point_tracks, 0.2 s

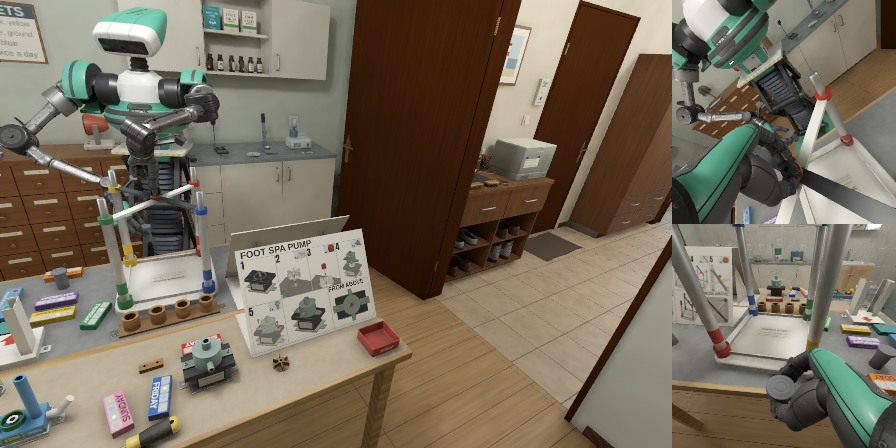R -752 27 1335, 48 70 53, 28 45 -85, 21, tips 15 26 124, 24 62 125, 6 63 125, -10 43 56, -22 42 51. L -568 -111 1060, -8 89 44, 47 43 -77, 27, tips 15 -25 125, 23 -68 126, 7 -67 126, -10 -43 56, -22 -41 51. Base. Camera 772, 8 -89 -44
0: (119.0, 207.8, 1.272)
1: (144.8, 227.4, 1.353)
2: (142.8, 232.3, 1.318)
3: (0.015, 0.026, 0.124)
4: (0.024, 0.062, 0.125)
5: (0.006, 0.063, 0.125)
6: (-0.010, 0.043, 0.056)
7: (-0.022, 0.042, 0.051)
10: (146.8, 149.5, 1.007)
11: (153.5, 190.1, 1.042)
12: (152.7, 185.0, 1.078)
13: (0.015, -0.025, 0.125)
14: (0.023, -0.068, 0.126)
15: (0.007, -0.067, 0.126)
16: (-0.010, -0.043, 0.056)
17: (-0.022, -0.041, 0.051)
base: (0.000, 0.000, 0.000)

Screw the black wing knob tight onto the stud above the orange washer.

0: (119.0, 207.7, 1.272)
1: (144.5, 228.3, 1.347)
2: (143.2, 231.3, 1.325)
3: (0.017, 0.040, 0.120)
4: (0.022, 0.055, 0.123)
5: (0.006, 0.057, 0.122)
7: (-0.022, 0.042, 0.050)
10: (146.7, 149.4, 1.007)
11: (153.6, 191.0, 1.036)
12: (152.5, 184.0, 1.084)
13: (0.015, -0.017, 0.124)
14: (0.023, -0.078, 0.125)
15: (0.006, -0.077, 0.125)
16: (-0.010, -0.042, 0.060)
17: (-0.022, -0.040, 0.054)
